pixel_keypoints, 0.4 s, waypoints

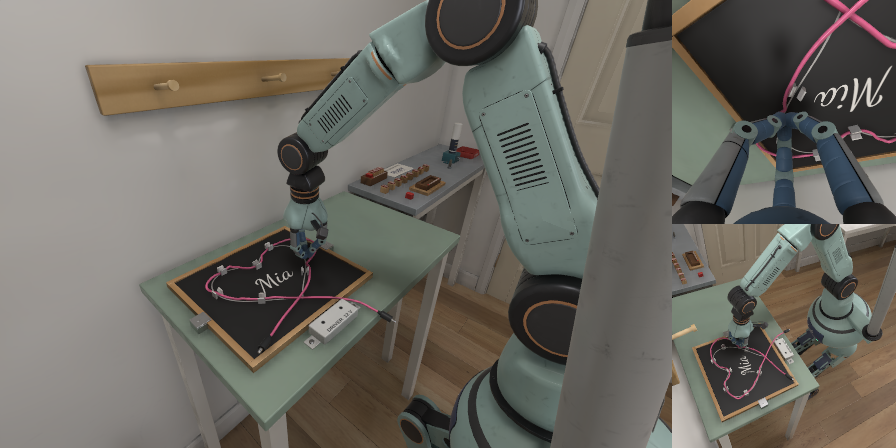R -69 65 757, -3 81 58, -100 -6 4, 0, tips 0 -4 147, 4 5 148, -6 4 148. Base. Camera 1271, 3 -87 -50

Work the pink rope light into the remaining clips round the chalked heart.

R469475478474538487466537486t500506495i491493493m510494493 B500500500
